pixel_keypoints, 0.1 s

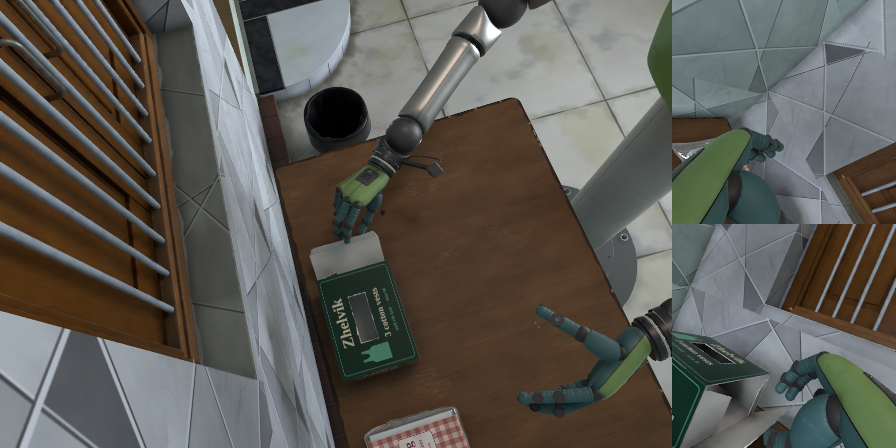R 36 17 1069, -22 85 49, -67 24 -71, 40, tips 15 19 125, 24 74 125, 6 74 125, -10 40 66, -21 39 60. L 270 177 697, -93 -18 32, 24 -96 14, 96, tips 15 12 123, 21 -106 124, 4 -106 125, -13 -107 122, -28 -104 102. Camera 1099, -9 -34 -93

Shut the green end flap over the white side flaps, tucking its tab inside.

R530440485527514482512526484t500500499i500500500m500500500r500500499l500500500 L797732500
